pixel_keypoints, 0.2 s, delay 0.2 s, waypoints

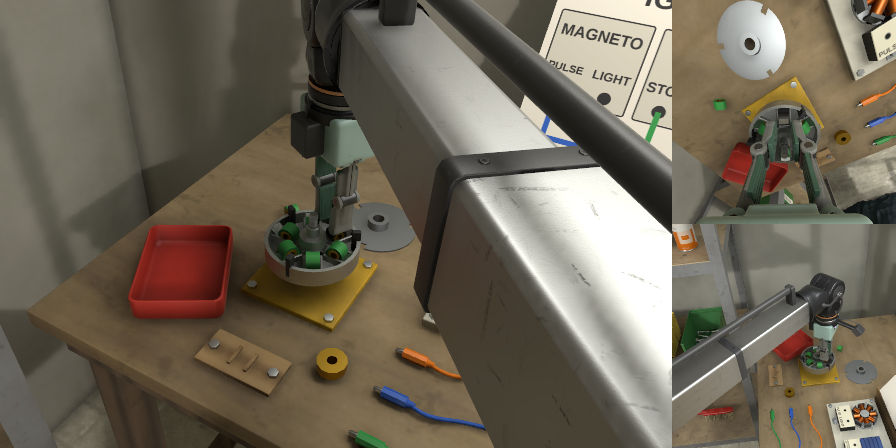R -3 -13 638, -5 78 62, 53 55 -64, 18. Base. Camera 481, 5 -78 -62

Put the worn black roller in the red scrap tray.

R502349511488478509505505509 B499500500
